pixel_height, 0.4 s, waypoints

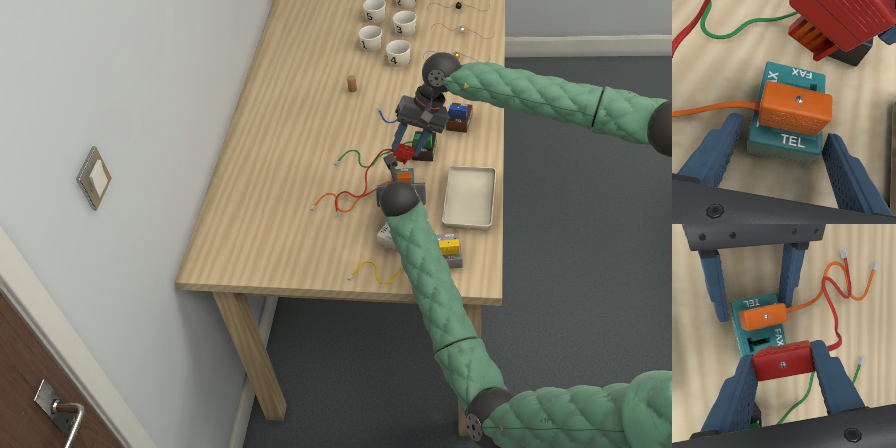R 10 1247 1311, -44 88 -17, -90 -44 0, 44. L -7 1338 1261, 3 64 76, 100 0 -4, 66. Camera 1369, -9 75 66, 99 13 0

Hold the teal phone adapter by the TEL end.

R405147122500500500490 L402189025
